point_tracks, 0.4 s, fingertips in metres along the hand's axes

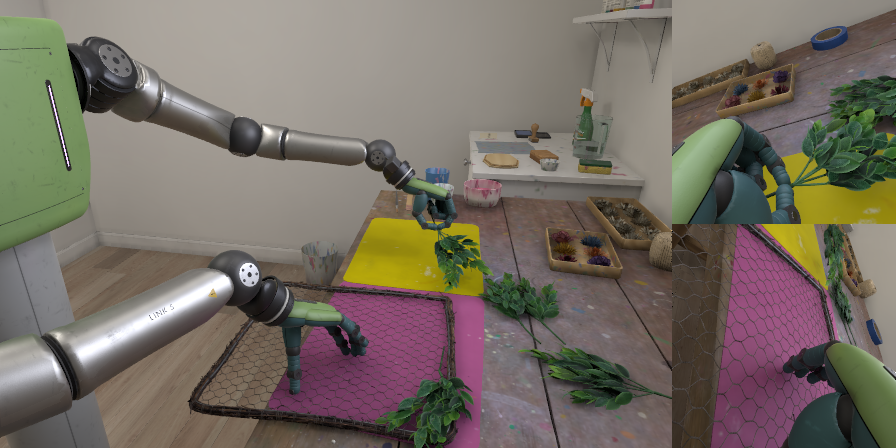R -20 222 719, 26 95 20, 71 -32 63, 96, tips 15 -12 123, 21 102 125, 4 106 125, -13 107 122, -28 104 102. L 237 18 1052, 17 98 9, -98 17 7, 0, tips 18 -37 106, 19 -50 108, 6 -45 64, -10 -42 57, -21 -42 52. Camera 1293, -2 -93 -37
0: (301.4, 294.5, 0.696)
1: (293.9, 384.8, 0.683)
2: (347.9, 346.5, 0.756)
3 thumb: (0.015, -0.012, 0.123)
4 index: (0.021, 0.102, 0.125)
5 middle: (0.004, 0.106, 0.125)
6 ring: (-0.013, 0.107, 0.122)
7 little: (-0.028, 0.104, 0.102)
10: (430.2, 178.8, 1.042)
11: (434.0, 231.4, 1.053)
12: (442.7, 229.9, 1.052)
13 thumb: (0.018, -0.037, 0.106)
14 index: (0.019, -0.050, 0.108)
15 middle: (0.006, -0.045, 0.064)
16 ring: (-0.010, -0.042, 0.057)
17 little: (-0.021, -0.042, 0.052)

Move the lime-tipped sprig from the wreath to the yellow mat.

0: (302.0, 298.8, 0.698)
1: (295.6, 387.3, 0.687)
2: (345.3, 352.9, 0.754)
3 thumb: (0.018, -0.002, 0.126)
4 index: (0.022, 0.091, 0.128)
10: (429.9, 186.5, 1.116)
11: (434.8, 235.5, 1.127)
12: (443.0, 233.8, 1.126)
13 thumb: (0.019, -0.044, 0.102)
14 index: (0.021, -0.044, 0.104)
15 middle: (0.006, -0.045, 0.063)
16 ring: (-0.011, -0.043, 0.056)
17 little: (-0.021, -0.042, 0.051)
